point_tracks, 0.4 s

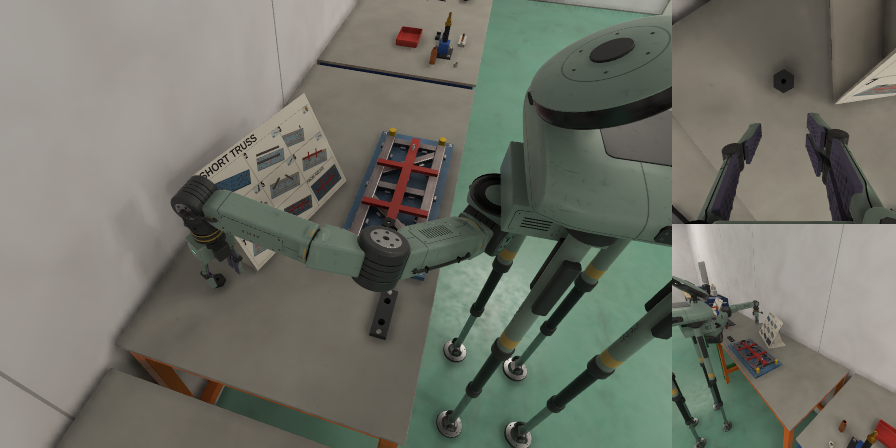R -263 113 975, 1 65 76, 70 -55 47, 53. Base. Camera 919, 0 -65 -76
0: (210.4, 239.6, 0.884)
1: (209.3, 281.1, 0.958)
2: (234.9, 262.3, 0.992)
base: (0.000, 0.000, 0.000)

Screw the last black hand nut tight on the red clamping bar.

0: (207.4, 236.6, 0.891)
1: (206.5, 278.1, 0.965)
2: (232.0, 259.5, 0.999)
